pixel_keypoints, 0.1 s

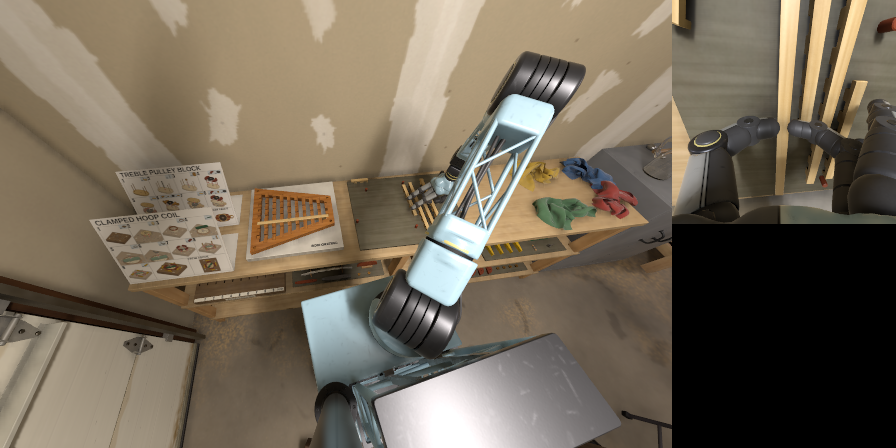R 480 -108 1126, -11 55 83, -99 5 -16, 9, tips 0 -18 158, 30 112 167, 0 14 160, -30 112 167. Base. Head -16 57. Camera 930, 0 -54 -84

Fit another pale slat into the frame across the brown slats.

R608433470597459471595459473t500503499i500497502m500497499r500494504
